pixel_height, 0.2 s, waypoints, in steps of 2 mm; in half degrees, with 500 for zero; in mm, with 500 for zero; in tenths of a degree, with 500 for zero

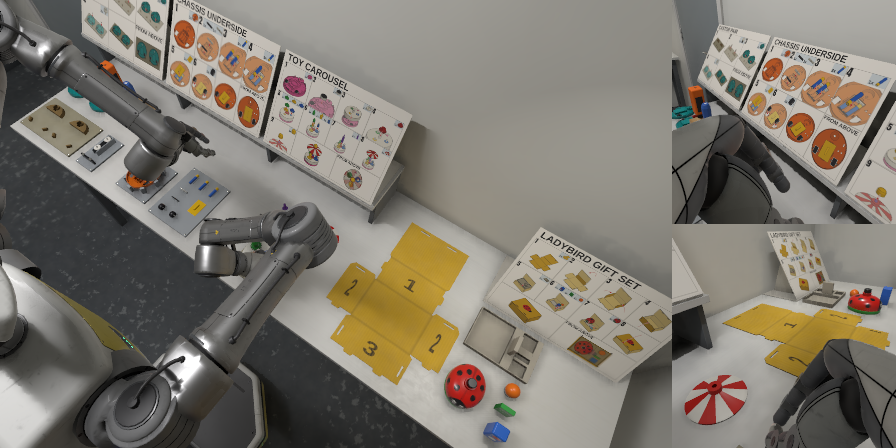R -122 1104 484, 18 83 52, 95 0 -32, 0, tips 17 38 134, 18 61 135, 7 48 70, -11 46 62. L -303 873 702, 54 79 30, 49 0 -87, 15, tips 15 -29 134, 16 -73 135, 7 -47 80, -11 -43 71. Base. Camera 2015, 4 88 48, 100 -4 0

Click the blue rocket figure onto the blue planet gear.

R268246466499500501499t501506499i501494498m500500500r500500500 L207145571500500500499t500500500i500500500m500500500r500500500 B500500500
